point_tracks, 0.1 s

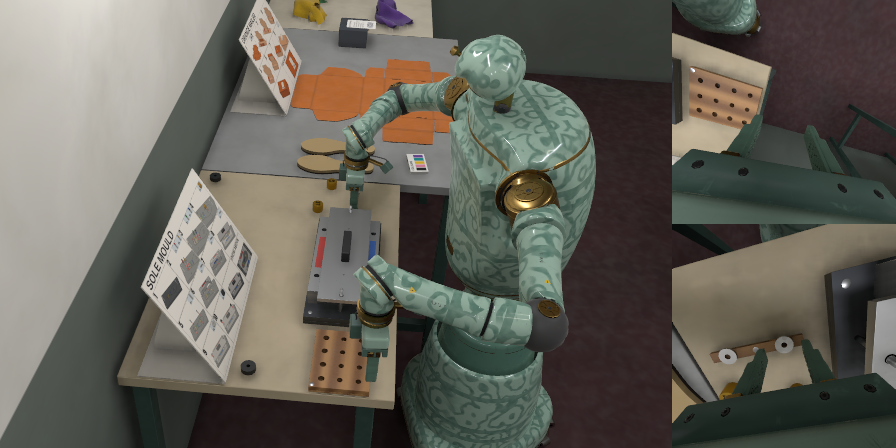R 50 -63 2088, -4 79 61, -8 61 -79, 48. L 66 266 1444, -4 79 60, 0 61 -80, 59. Base. Camera 1262, 4 -79 -61
0: (355.4, 164.0, 2.015)
1: (353.8, 193.2, 2.115)
2: (352.4, 207.4, 2.061)
10: (374.2, 316.1, 1.372)
11: (370.2, 376.7, 1.413)
12: (368.6, 345.9, 1.476)
base: (0.000, 0.000, 0.000)

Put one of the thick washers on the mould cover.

0: (355.1, 166.9, 2.021)
1: (353.5, 195.9, 2.121)
2: (352.1, 210.2, 2.067)
10: (374.2, 316.1, 1.372)
11: (370.3, 376.6, 1.413)
12: (368.7, 345.9, 1.476)
